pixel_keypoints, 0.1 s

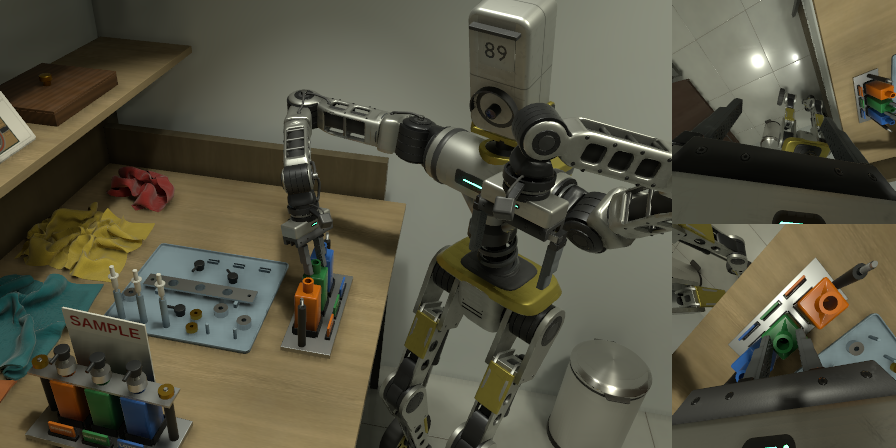R -48 93 1372, 16 91 39, -66 39 -64, 33. L 257 54 903, -4 83 55, -67 -43 61, 110. Base. Camera 977, 4 -83 -55

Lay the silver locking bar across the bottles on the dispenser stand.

R469485498 B500500500
